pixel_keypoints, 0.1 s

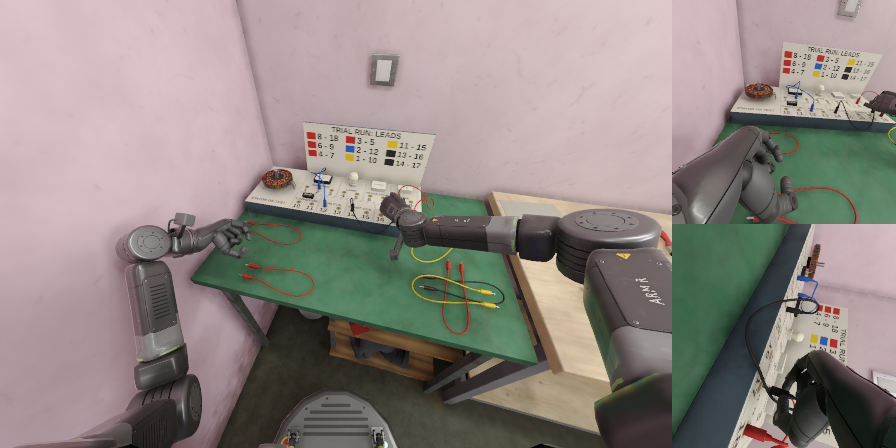R 215 -53 773, 53 -15 83, -78 -48 41, 0, tips 18 36 106, 19 57 108, 6 45 63, -10 43 56, -22 42 51. L -233 58 605, 67 51 54, 4 71 -71, 11, tips 17 -28 106, 17 -66 107, 6 -43 75, -10 -40 66, -21 -39 60. Base. Head 0 45. Camera 1458, 0 -70 -71

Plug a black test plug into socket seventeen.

R549482505561479509559477503t501509496i502492496m500500500r500500500l500500500 L370497500412535505415526495t500500500i500500500m499500500r500500500l501500500 B500500500 E500500
